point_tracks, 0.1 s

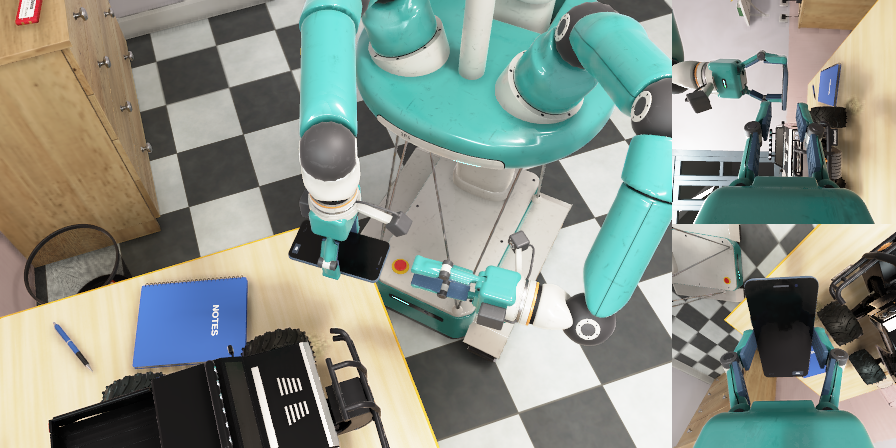R 8 38 1008, 7 54 84, -35 80 -48, 70. L 126 72 980, -94 -25 25, 8 54 84, 32. Camera 1083, -8 -54 -84
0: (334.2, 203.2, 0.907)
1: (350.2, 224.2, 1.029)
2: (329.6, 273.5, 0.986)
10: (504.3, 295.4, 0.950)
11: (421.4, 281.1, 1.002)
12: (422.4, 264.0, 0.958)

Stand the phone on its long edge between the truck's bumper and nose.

0: (333.9, 202.9, 0.907)
1: (348.9, 226.4, 1.027)
2: (330.4, 270.6, 0.988)
10: (488.0, 291.6, 0.956)
11: (406.4, 276.6, 1.007)
12: (407.0, 259.6, 0.964)
